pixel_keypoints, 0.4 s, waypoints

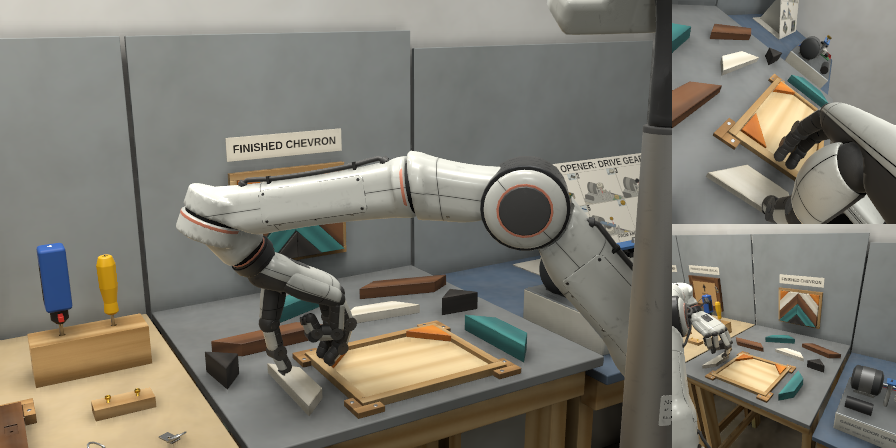R -48 207 1132, 5 96 27, 88 -17 45, 51, tips 21 31 177, 34 102 178, 9 103 178, -14 57 94, -30 56 85. Base. Camera 533, -3 -97 -24

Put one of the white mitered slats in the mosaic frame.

R452600490436716489478700488t500500500r500500499l500501499 B500500500
